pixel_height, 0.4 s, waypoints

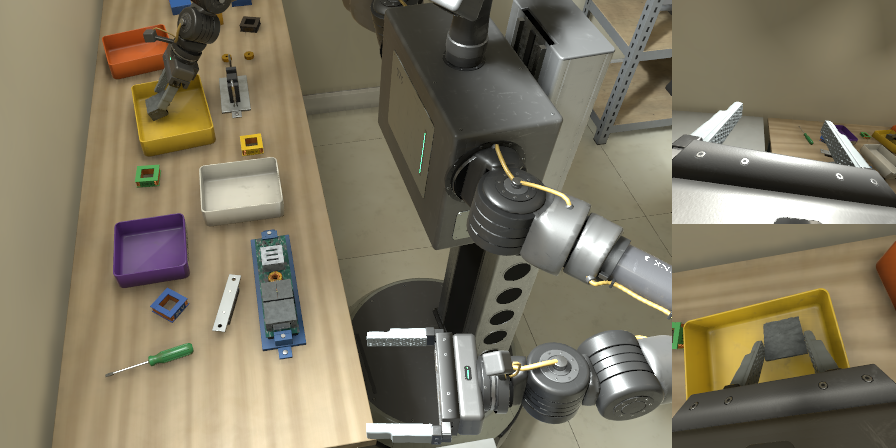R -432 995 1262, -55 82 -17, -29 0 96, 55. L 41 721 366, -100 6 4, 4 1 100, 110. Base. Camera 1049, -1 76 65, 100 1 0

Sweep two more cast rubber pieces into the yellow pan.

R158105024501500496513 L367380328500500499500 B501500502
